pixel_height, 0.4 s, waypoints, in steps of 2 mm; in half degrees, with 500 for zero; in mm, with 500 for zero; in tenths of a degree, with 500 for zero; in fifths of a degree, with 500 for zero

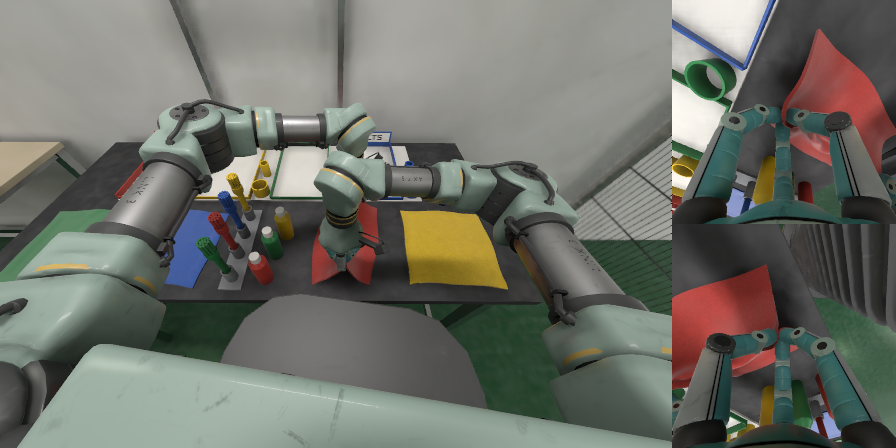R 10 479 257, -1 100 -9, -88 -5 -47, 2, tips 0 -18 143, 7 -2 146, -2 -1 144. L 34 479 455, 0 100 9, 88 4 -47, 3, tips 0 10 143, 9 -5 143, -7 -6 143. Base. Head 8 52. Camera 1383, 0 79 61, 100 0 0

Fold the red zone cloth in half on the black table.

R349255465500496500522t500515492i467487473m527487476 L353193466500503500507t500484490i477513482m522515482 B500500500
